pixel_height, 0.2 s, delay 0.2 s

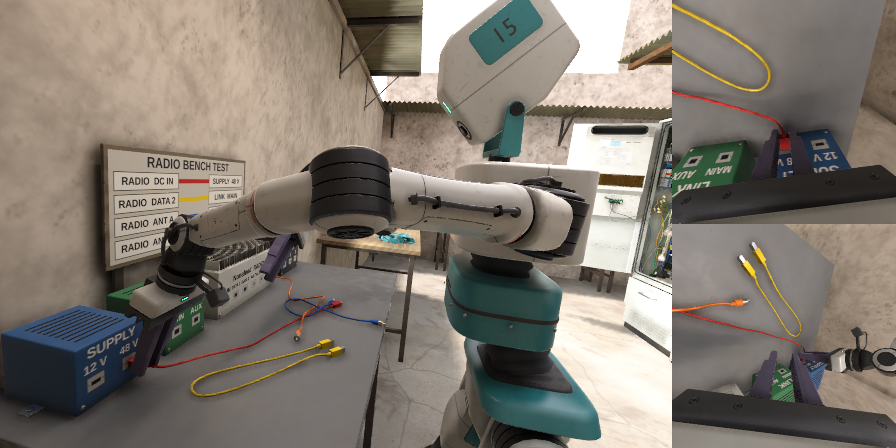R -142 240 765, -30 70 -65, -17 -71 -69, 26. L -309 351 546, -36 93 9, -24 1 -97, 18. Base. Camera 397, 1 14 99, 100 -8 0

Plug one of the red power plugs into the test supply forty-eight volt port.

R267272157500500500500 L143361046501500501482 B500500500
